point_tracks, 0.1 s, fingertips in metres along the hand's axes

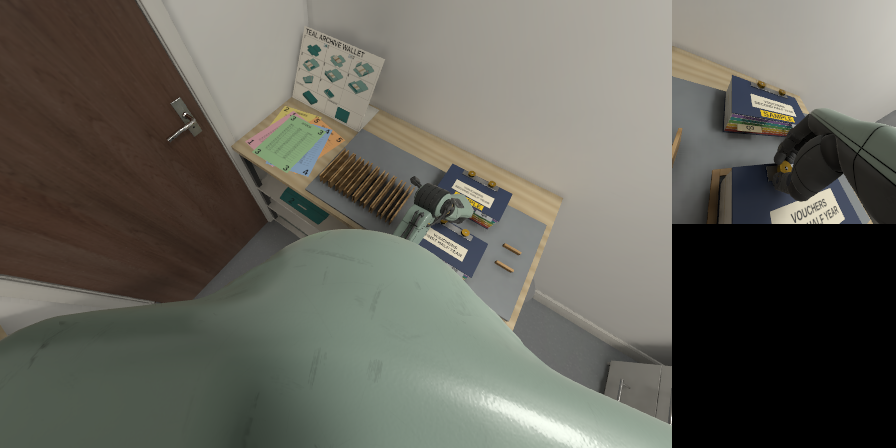R 374 -24 811, 8 39 92, 95 -30 4, 16, tips 16 36 148, 29 64 147, 8 78 152, -13 52 68. Base. Camera 1627, 0 -43 -90
0: (455.7, 199.4, 0.701)
1: (437.4, 217.5, 0.811)
2: (447.1, 214.5, 0.812)
3 thumb: (0.016, 0.036, 0.148)
4 index: (0.029, 0.064, 0.147)
5 middle: (0.008, 0.078, 0.152)
6 ring: (-0.013, 0.052, 0.068)
base: (0.000, 0.000, 0.000)

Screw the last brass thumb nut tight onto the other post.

0: (456.1, 199.7, 0.701)
1: (436.5, 218.2, 0.810)
2: (448.4, 214.5, 0.812)
3 thumb: (0.017, 0.031, 0.147)
4 index: (0.029, 0.072, 0.147)
5 middle: (0.008, 0.083, 0.151)
6 ring: (-0.013, 0.051, 0.070)
